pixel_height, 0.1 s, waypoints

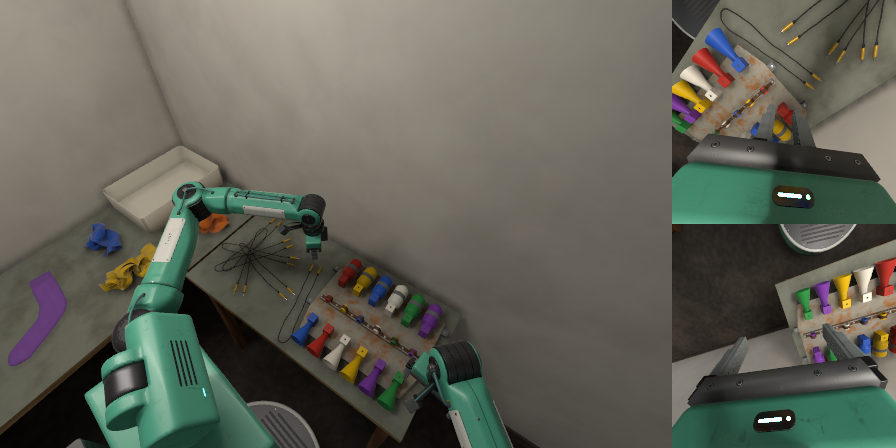R 227 825 199, 0 100 0, -73 0 69, 110. L -60 895 649, 0 100 0, -7 0 100, 25. Base. Camera 1145, 1 76 66, 100 -1 0

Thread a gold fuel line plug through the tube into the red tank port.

R428392321500500500500 L313253231500524500500 B500500500
